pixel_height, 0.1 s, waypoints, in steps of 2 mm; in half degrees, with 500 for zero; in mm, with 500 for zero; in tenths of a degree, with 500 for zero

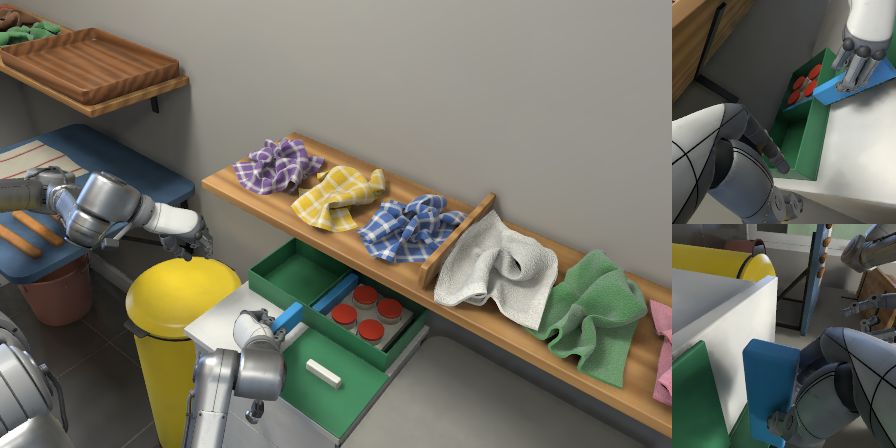R -66 823 728, 49 50 72, -83 0 56, 16, tips 16 36 134, 26 69 135, 7 68 135, -11 46 60. L -247 748 857, 19 94 27, -98 20 -4, 14, tips 15 -29 134, 16 -72 136, 7 -47 80, -11 -43 71. Base. Camera 1637, 4 60 80, 100 -7 0

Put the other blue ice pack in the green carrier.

R274319420500500500485t502522492i498489497m499489495r500500500 L196254444500500500501t499499500i501500500m501499499r500500500
